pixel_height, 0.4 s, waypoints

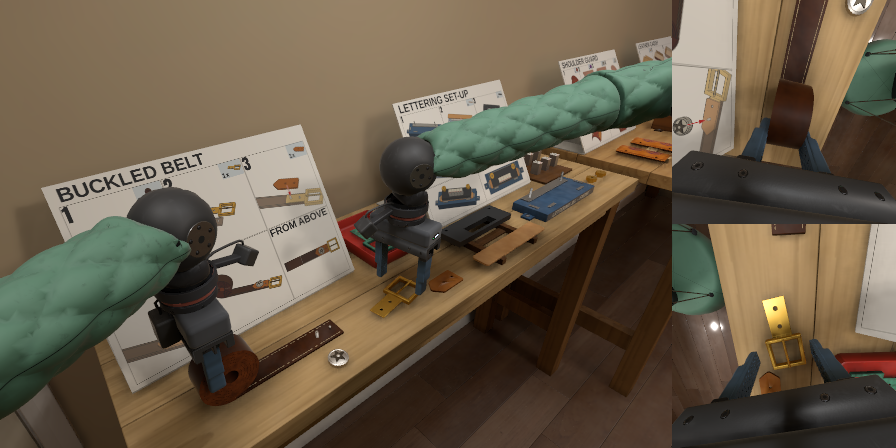R 104 429 556, 0 100 0, -76 0 65, 70. L -175 411 349, 0 100 0, 62 0 -79, 38. Camera 470, -1 50 87, 100 2 0

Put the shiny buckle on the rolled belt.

R399288015 L208367060500500500462
